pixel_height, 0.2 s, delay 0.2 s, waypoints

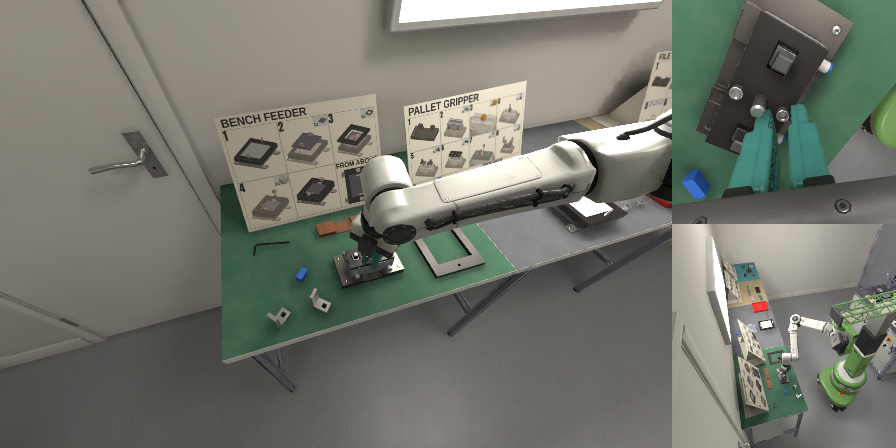R 81 495 303, 0 100 0, 82 0 -57, 14. Base. Head -22 50. Camera 568, 0 77 64, 100 0 0

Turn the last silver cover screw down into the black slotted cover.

R372259072500463500500 B500500500 E499499
